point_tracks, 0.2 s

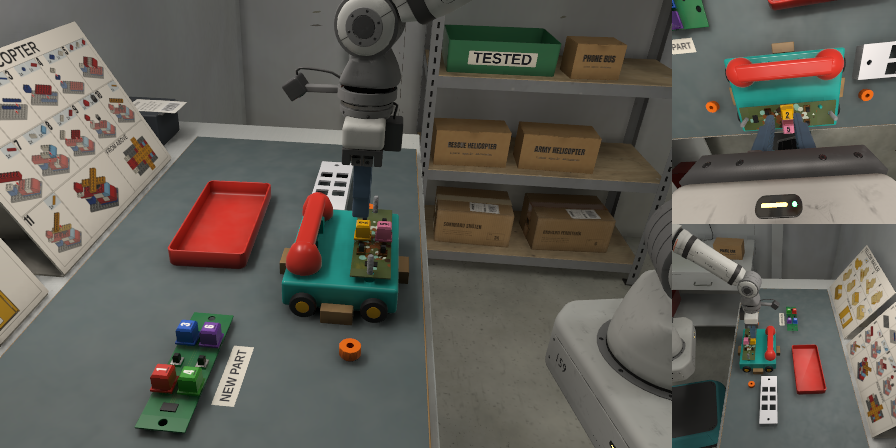R 33 -29 736, -2 87 49, 10 -48 87, 26. Camera 464, 2 -87 -49
0: (365.3, 110.8, 0.677)
1: (359.6, 208.7, 0.715)
2: (361.8, 192.7, 0.756)

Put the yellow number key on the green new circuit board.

0: (366.3, 131.1, 0.694)
1: (361.5, 225.5, 0.733)
2: (363.4, 208.9, 0.773)
